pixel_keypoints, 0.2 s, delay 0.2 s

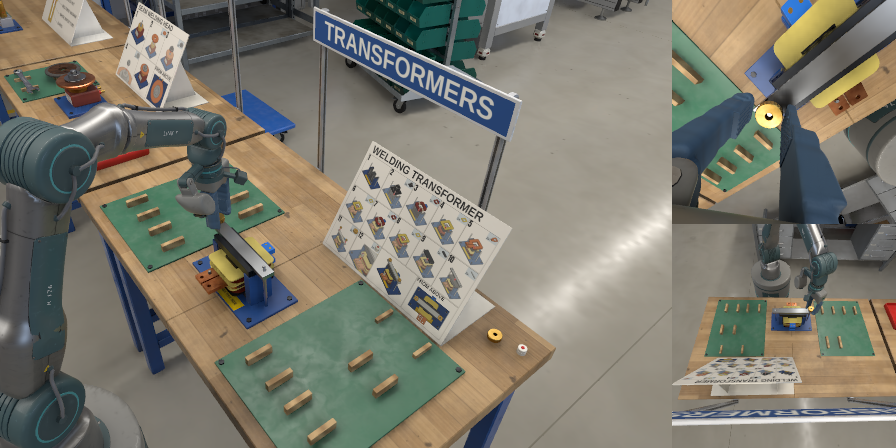R -285 -4 1245, -5 77 63, -29 60 -75, 38. Base. Camera 929, 4 -77 -63

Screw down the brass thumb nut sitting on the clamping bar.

R381432503380486499393505507 B500500500
